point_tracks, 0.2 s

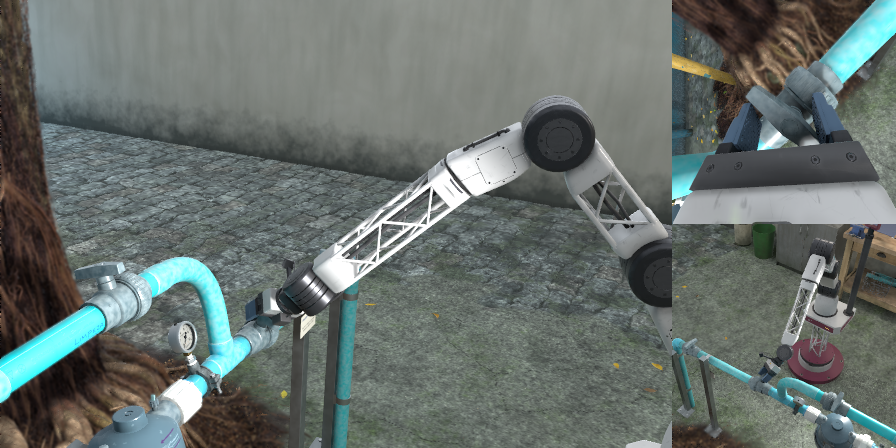R -178 217 1757, -63 38 68, 77 19 61, 64. Camera 1742, 6 -94 -34
0: (290.8, 297.4, 1.675)
1: (247.1, 310.6, 1.731)
2: (276.1, 314.5, 1.782)

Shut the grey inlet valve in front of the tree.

0: (286.8, 297.7, 1.677)
1: (247.5, 308.9, 1.747)
2: (275.0, 315.8, 1.785)
